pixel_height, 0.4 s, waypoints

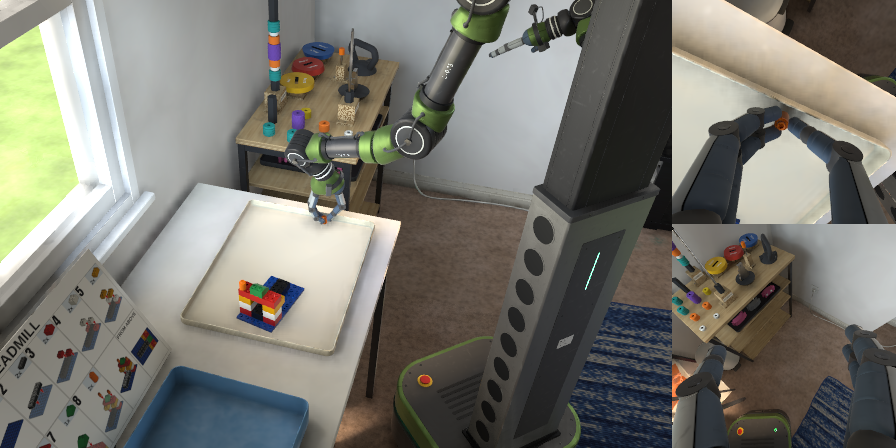R 552 804 1821, -33 69 65, 89 0 45, 126, tips 0 -75 146, 12 74 147, -12 74 147. L 11 1138 1430, -3 100 0, 100 3 9, 5, tips 0 12 144, 12 -11 147, -12 -9 146. Base. Camera 1166, 2 63 78, 100 -4 0

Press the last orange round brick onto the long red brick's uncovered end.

R513049362500500501500 L321213062500487500495t500495498i500507498m500503499 B500500500
